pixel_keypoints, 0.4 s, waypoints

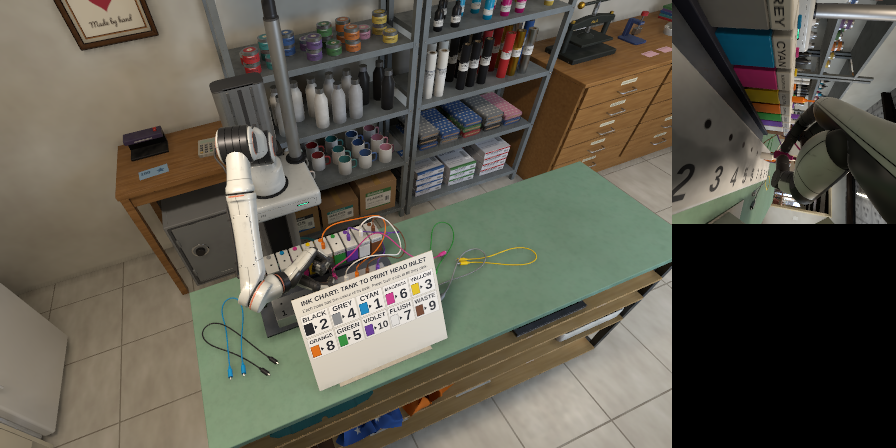R 0 169 1219, 88 29 37, 3 -82 57, 0, tips 25 52 155, 26 80 158, 9 64 87, -14 62 78, -32 60 71. Base. Camera 1960, -7 -68 -73

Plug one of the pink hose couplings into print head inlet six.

R467562501500580501499572501t503512495i502488493m500500501r500500500l501499501
